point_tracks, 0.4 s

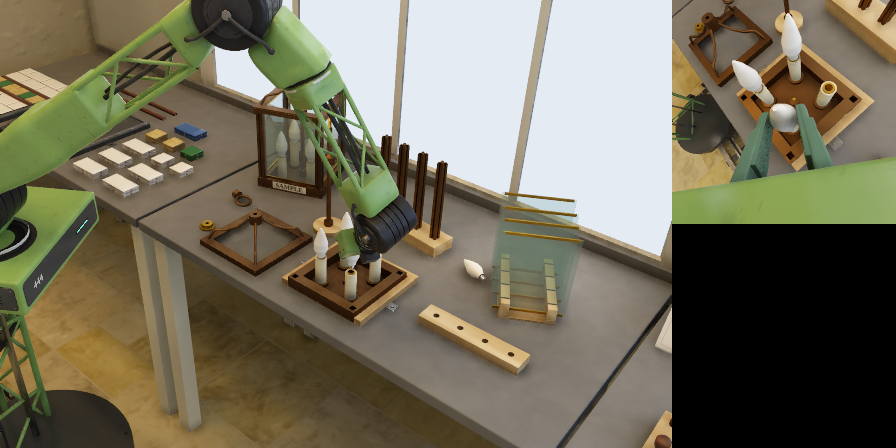R 33 61 1555, -24 27 93, 94 -17 29, 31. Base. Camera 1029, 2 -84 -54
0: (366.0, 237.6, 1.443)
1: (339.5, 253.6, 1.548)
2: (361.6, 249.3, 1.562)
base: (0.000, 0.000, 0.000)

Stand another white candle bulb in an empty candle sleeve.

0: (365.9, 238.6, 1.445)
1: (339.8, 254.3, 1.550)
2: (360.8, 250.3, 1.564)
